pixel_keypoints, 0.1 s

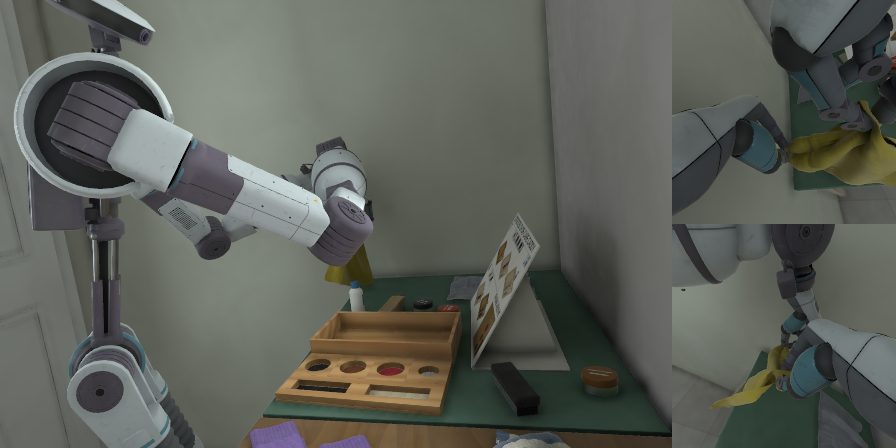R 38 -12 1487, 13 98 15, 33 -18 93, 0, tips 21 48 152, 25 67 154, 9 56 79. L 90 21 1619, 14 98 15, -99 14 0, 0, tips 23 -53 151, 24 -74 154, 8 -56 78. Base. Camera 475, -13 -98 -15

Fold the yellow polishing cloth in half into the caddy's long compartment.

R505439500508494500510492500t501509497i502491496m500500500 L519458500520508500526507500t500496499i501507498m500500500 B500500500
